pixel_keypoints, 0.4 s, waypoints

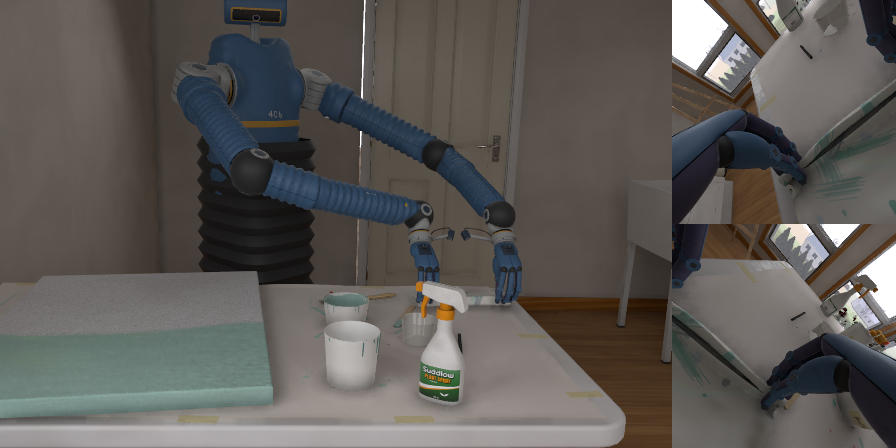R 247 204 1706, -2 98 20, 9 21 -97, 6, tips 14 18 145, 23 39 141, 6 40 141, -10 42 138. L 449 205 1725, -2 98 21, -9 -21 97, 5, tips 15 -20 145, 23 -39 141, 6 -40 142, -10 -42 138. Camera 567, 2 -98 -21

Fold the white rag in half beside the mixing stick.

R592548498588607506592616490t501496499i501529501m500526501r500522500 L667548499660606507667617490t500505499i500471501m500475500r500479500
